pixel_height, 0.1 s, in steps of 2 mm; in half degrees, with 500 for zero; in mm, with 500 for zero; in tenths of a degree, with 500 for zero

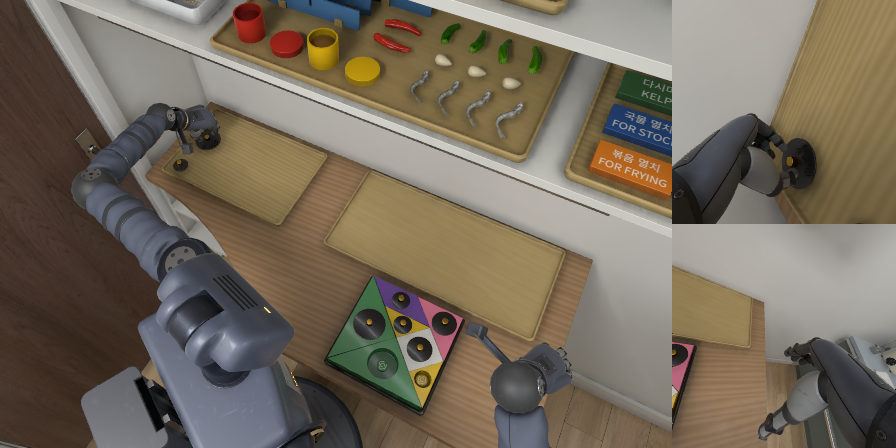R 316 967 249, 0 100 0, 84 0 55, 96, tips 15 -12 123, 21 106 124, 4 106 125, -13 107 122, -28 104 102. L -431 1182 1025, -18 95 27, -83 0 -55, 15, tips 15 -26 124, 15 -68 126, 6 -44 74, -10 -40 66, -22 -39 59. Base. Camera 2043, -3 86 51, 100 3 0

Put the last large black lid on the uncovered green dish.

R524372539t500500500 L206136426500500500499t500500500i500501500m500500500r500500499l501500500
